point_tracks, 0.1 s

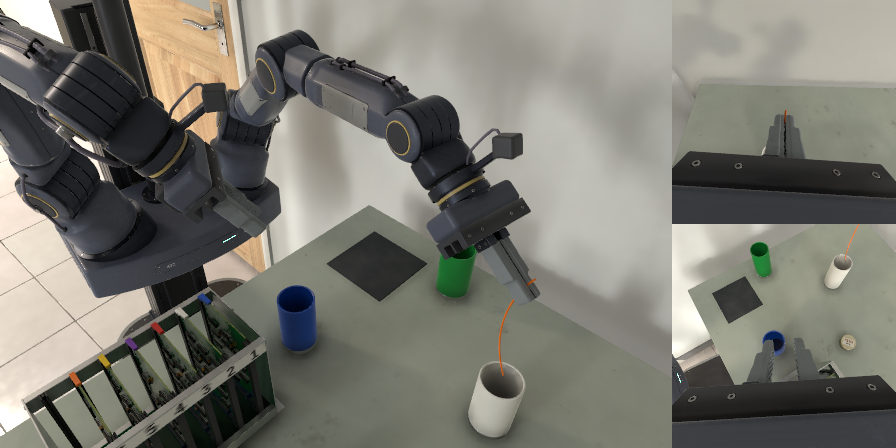R -106 -7 627, 60 53 61, 29 57 -77, 24. L 212 76 561, 49 86 -18, -80 35 -49, 0. Camera 1479, -1 -78 -63
0: (175.4, 160.2, 0.554)
1: (248.2, 208.2, 0.644)
2: (253.6, 227.7, 0.610)
10: (466.3, 200.2, 0.583)
11: (517.5, 294.3, 0.556)
12: (528.5, 286.7, 0.566)

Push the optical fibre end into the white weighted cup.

0: (175.5, 160.3, 0.554)
1: (248.2, 208.3, 0.644)
2: (253.6, 227.8, 0.610)
10: (466.5, 201.5, 0.583)
11: (517.5, 295.5, 0.557)
12: (528.3, 288.1, 0.567)
